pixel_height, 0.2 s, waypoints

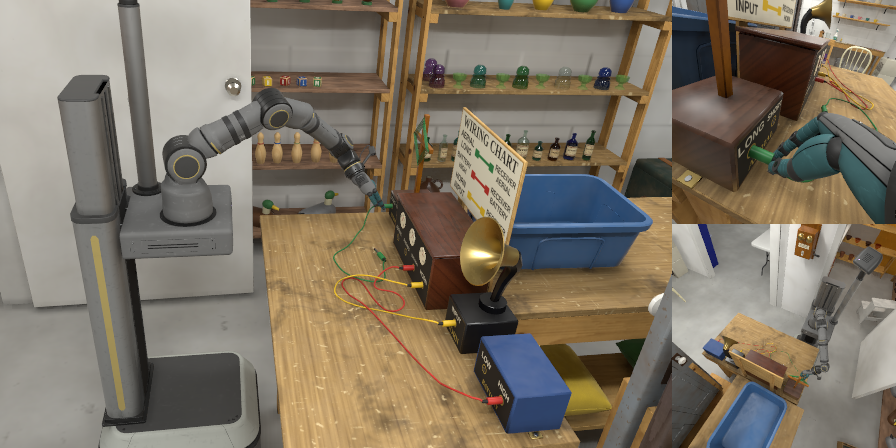R 182 798 1592, 56 83 8, 15 0 -99, 0, tips 13 35 105, 16 50 107, 6 37 58. Base. Camera 847, 3 48 88, 100 -6 0

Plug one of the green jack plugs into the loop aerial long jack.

R381203050500499499500t501518493i501478491m500500499 B500500500
